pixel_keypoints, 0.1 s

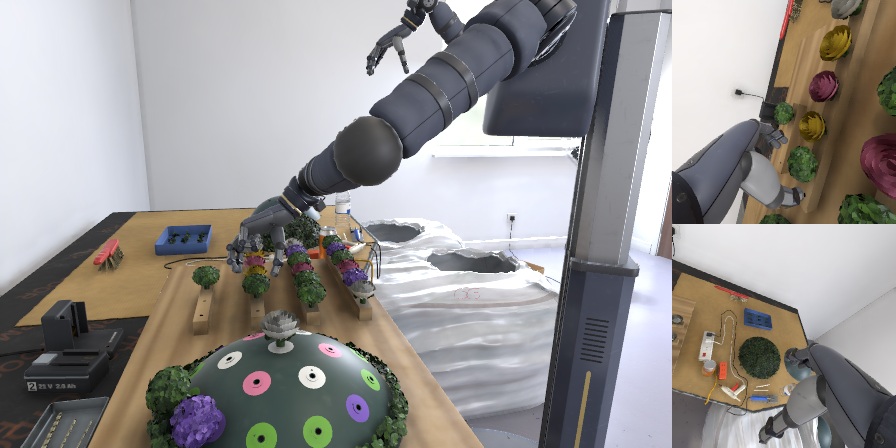R 161 -477 1365, -1 97 24, -93 -10 36, 96, tips 15 -12 123, 21 106 124, 4 106 125, -13 107 122, -28 104 102. L -165 91 903, -14 97 -22, 96 8 -26, 68, tips 15 -5 124, 23 -88 125, 7 -88 125, -10 -40 66, -21 -39 59. Base. Camera 471, 1 -97 -24

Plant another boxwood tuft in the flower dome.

R552208500 L429487502437574504402568501t500494500i500505500m500505500r500500500l501500500
